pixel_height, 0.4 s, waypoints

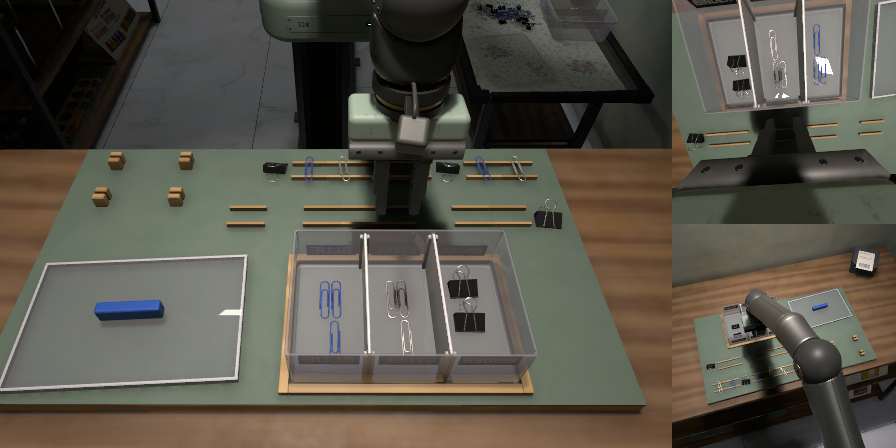R 66 407 370, 0 99 -11, -100 0 1, 25. Camera 519, 0 77 64, 100 0 0

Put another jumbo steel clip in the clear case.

R380148080511500500500
